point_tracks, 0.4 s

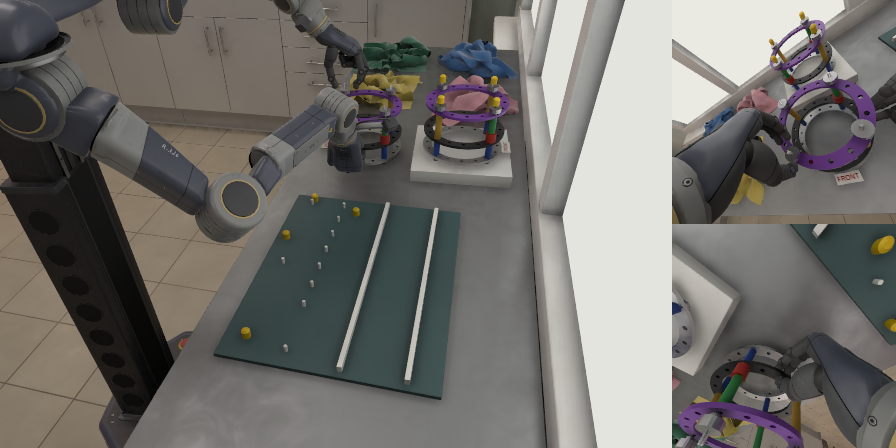R 54 -176 1176, 20 -34 92, -2 94 35, 0, tips 15 39 123, 23 54 125, 6 53 126, -10 43 56, -22 42 51. L 24 -345 1235, 5 79 62, -100 4 3, 35, tips 15 -22 124, 24 -72 125, 6 -72 125, -10 -40 66, -22 -39 59. Base. Camera 641, -4 -79 -62
0: (348.8, 158.7, 1.066)
1: (358.2, 142.9, 1.173)
2: (357.9, 151.4, 1.180)
3: (0.015, 0.039, 0.123)
4: (0.023, 0.054, 0.125)
5: (0.006, 0.053, 0.126)
6: (-0.010, 0.043, 0.056)
7: (-0.022, 0.042, 0.051)
10: (342.8, 31.5, 1.161)
11: (333.5, 82.2, 1.236)
12: (356.0, 81.1, 1.234)
13: (0.015, -0.022, 0.124)
14: (0.024, -0.072, 0.125)
15: (0.006, -0.072, 0.125)
16: (-0.010, -0.040, 0.066)
17: (-0.022, -0.039, 0.059)
base: (0.000, 0.000, 0.000)

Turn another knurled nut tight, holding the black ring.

0: (348.8, 158.5, 1.066)
1: (358.1, 142.9, 1.173)
2: (357.8, 151.4, 1.179)
3: (0.017, 0.064, 0.112)
4: (0.022, 0.045, 0.122)
5: (0.004, 0.028, 0.107)
10: (351.5, 17.7, 1.112)
11: (341.4, 72.2, 1.182)
12: (364.5, 69.4, 1.189)
13: (0.015, -0.021, 0.124)
17: (-0.021, -0.039, 0.059)
